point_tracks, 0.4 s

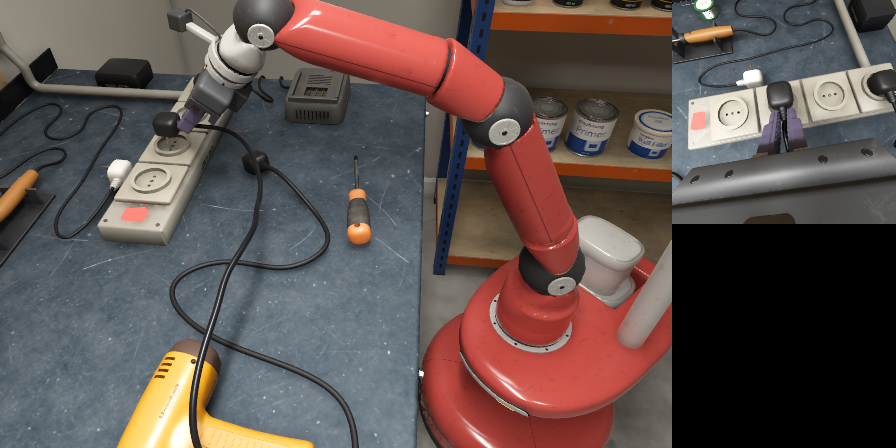R -223 -157 804, -60 43 67, 14 -77 63, 11. Camera 1386, -2 -72 -70
0: (224.7, 69.6, 0.724)
1: (184.7, 125.9, 0.795)
2: (191.0, 112.8, 0.814)

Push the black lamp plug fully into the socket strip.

0: (226.4, 79.5, 0.736)
1: (188.0, 132.6, 0.809)
2: (192.1, 124.0, 0.822)
